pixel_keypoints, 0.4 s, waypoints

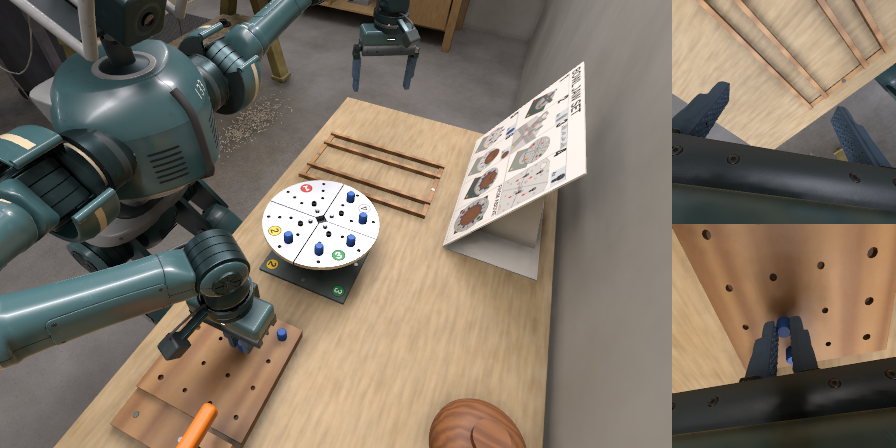R -147 183 586, -5 67 74, -91 -33 24, 14. L 102 -315 843, -4 66 75, -99 8 -13, 106. Base. Camera 617, 5 -67 -75

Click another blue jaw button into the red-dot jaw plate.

R405531459422609468410601462 L552206500
